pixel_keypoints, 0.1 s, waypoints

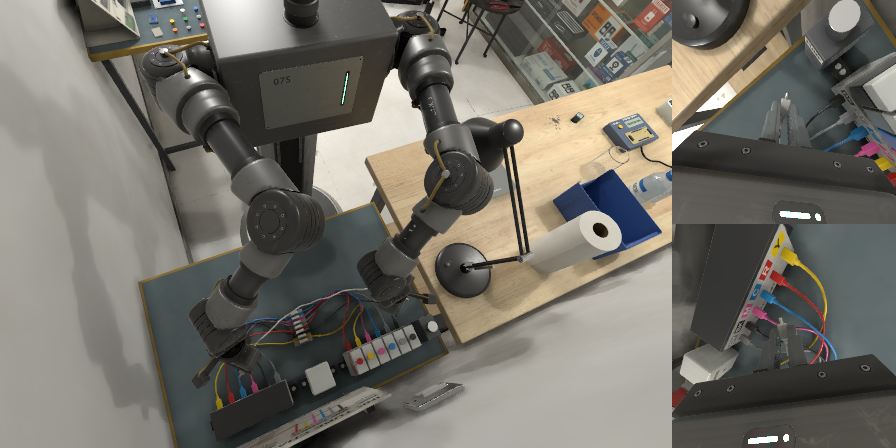R -230 352 848, -2 65 76, -93 -29 23, 11. L 180 200 959, 28 29 91, -46 88 -14, 11. Base. Camera 1020, 11 -38 -92

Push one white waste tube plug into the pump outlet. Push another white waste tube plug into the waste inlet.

R408677516428706513421705510 L560600505566614502571605498 B500500500
